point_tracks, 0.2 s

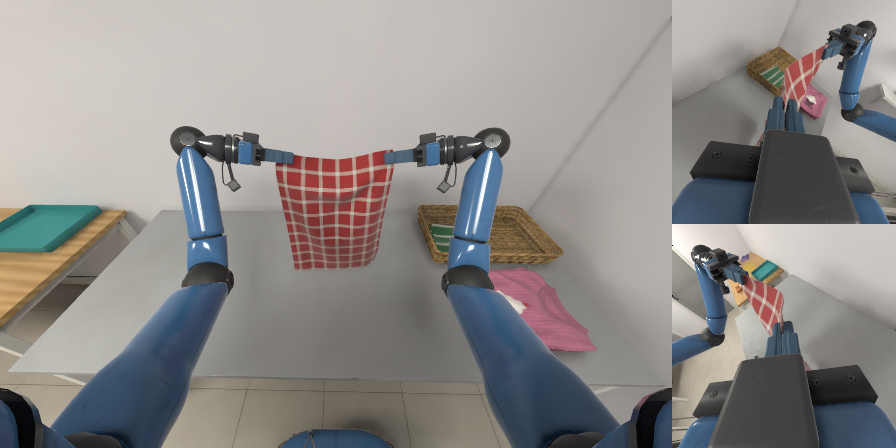R 144 -177 600, -90 0 43, 40 -38 83, 2. L -129 -178 603, 91 2 41, 37 39 -84, 6. Base. Head 0 42. Camera 1601, 0 -74 -67
0: (437.8, 150.9, 0.548)
1: (387.8, 157.7, 0.591)
2: (389.4, 156.6, 0.610)
10: (238.7, 149.9, 0.554)
11: (288.2, 157.5, 0.592)
12: (286.3, 156.2, 0.614)
base: (0.000, 0.000, 0.000)
head: (0.000, 0.734)

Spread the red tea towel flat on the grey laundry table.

0: (437.9, 150.9, 0.548)
1: (387.9, 157.6, 0.592)
2: (389.4, 156.6, 0.609)
10: (238.7, 149.9, 0.553)
11: (287.9, 157.3, 0.595)
12: (286.4, 156.2, 0.612)
head: (0.000, 0.736)
